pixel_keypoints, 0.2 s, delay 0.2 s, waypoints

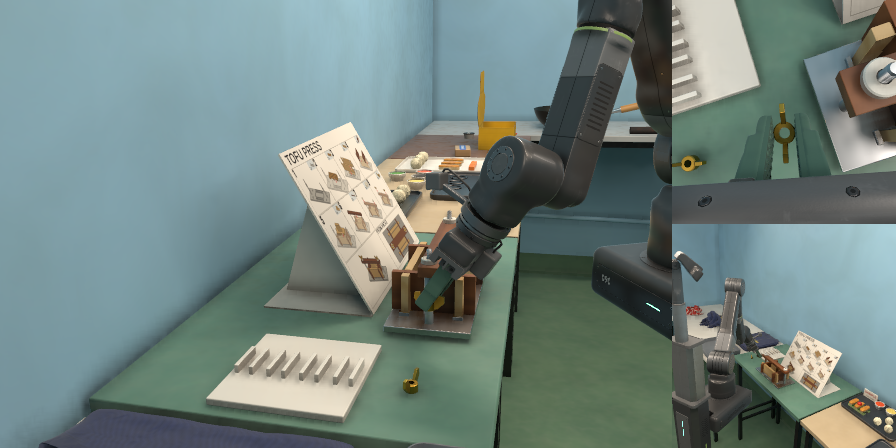R 132 104 961, -45 77 45, 50 -20 84, 17. Base. Camera 438, -3 -96 -26

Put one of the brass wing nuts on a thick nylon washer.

R645418518596513537605511519 B500501500
